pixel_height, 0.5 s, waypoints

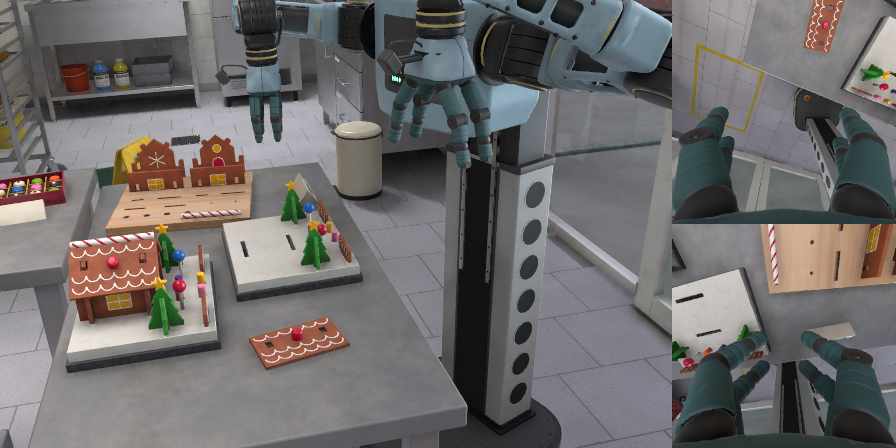R -150 374 1291, 1 100 -1, -3 1 100, 34, tips 18 -25 132, 19 25 131, -19 24 131, -19 -24 131. L 120 262 824, 0 100 0, -56 0 83, 112, tips 19 66 131, 19 -66 131, -19 -66 131, -19 66 131. Base. Camera 563, -2 41 91, 100 4 0

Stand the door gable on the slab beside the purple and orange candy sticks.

R216114179501494501500t500500500i500500500m500500500r500500500 L437141301500500500500 B500500500
